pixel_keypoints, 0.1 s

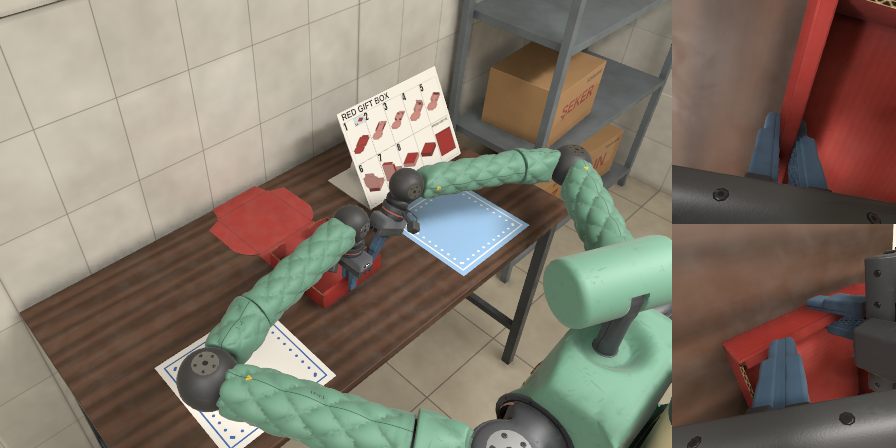R 92 83 1603, -41 87 28, -60 -2 -80, 0. L 35 152 1588, 0 74 67, -69 -48 53, 9. Base. Camera 1214, 0 -74 -68

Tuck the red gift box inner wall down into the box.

R553493505536552506532553506 L513542505510588504516593506 B500500500
